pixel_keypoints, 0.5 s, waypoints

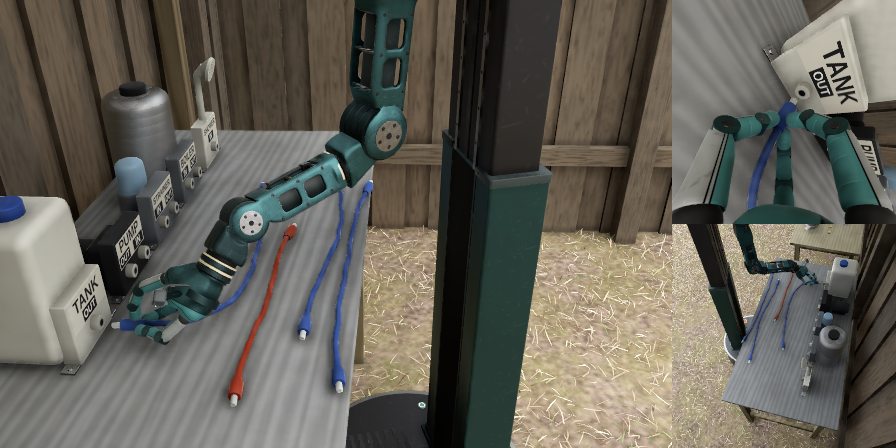R -316 157 1041, -81 47 36, -20 -79 58, 13, tips 0 -15 151, 10 6 150, -14 8 151. Base. Camera 686, -3 -87 -49

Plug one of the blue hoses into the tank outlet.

R347599490296648502297632495t499510495i497498499m510489493
